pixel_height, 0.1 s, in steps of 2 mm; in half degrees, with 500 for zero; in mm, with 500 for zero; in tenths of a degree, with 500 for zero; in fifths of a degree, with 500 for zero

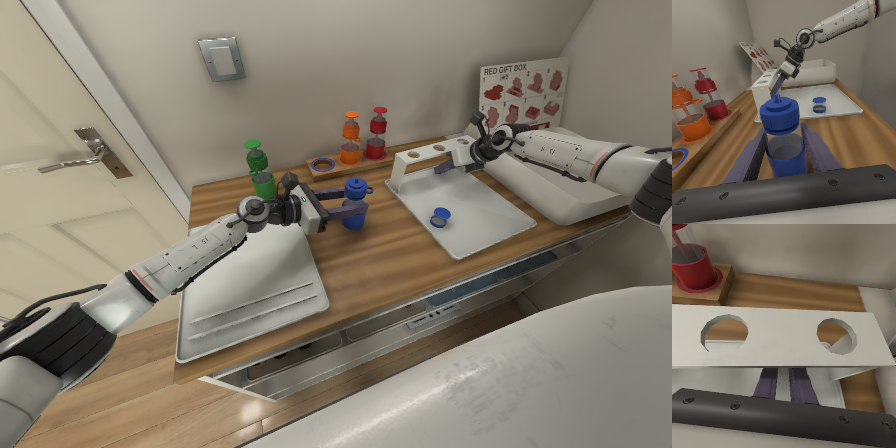R 365 459 657, -17 77 62, 96 0 27, 16. L 51 396 431, 85 27 46, 48 0 -88, 57. Base. Head -20 49. Camera 1342, 0 75 66, 100 0 0

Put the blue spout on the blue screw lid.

R442168444500500500494 L355199473500500500490 B500500500
